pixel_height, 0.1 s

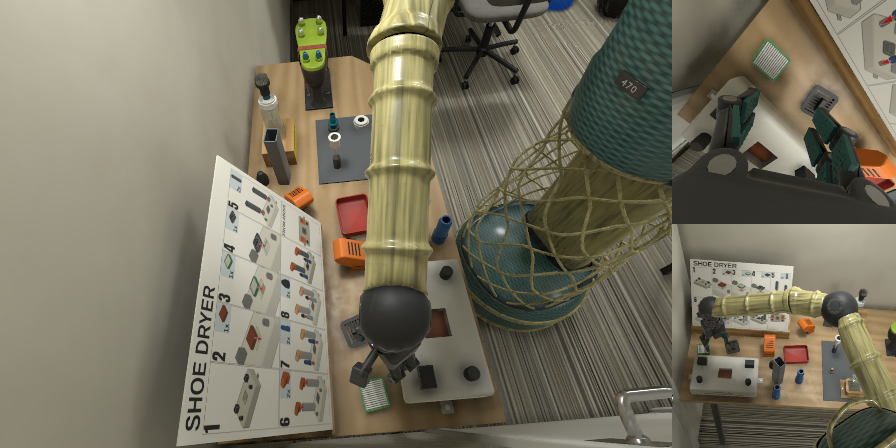R 44 637 111, 1 100 0, -58 1 81, 70. Base. Camera 754, -6 86 50, 100 7 0

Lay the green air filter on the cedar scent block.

R378367109499532501502 B500500500
